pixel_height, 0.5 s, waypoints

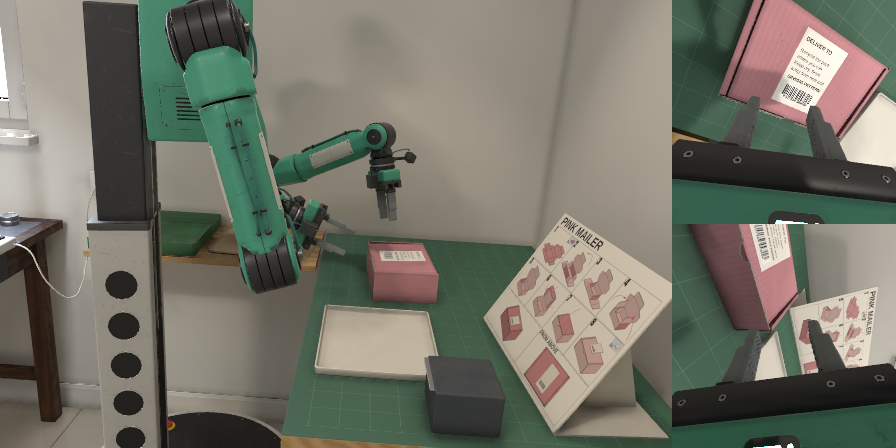R 45 438 1323, 93 38 -4, 38 -93 -1, 50. L 159 404 1456, 17 98 -15, 30 -19 -93, 50. Base. Camera 577, 1 29 96, 100 -5 0

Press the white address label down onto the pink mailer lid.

R344240140500500500500 L387214174 B500500500
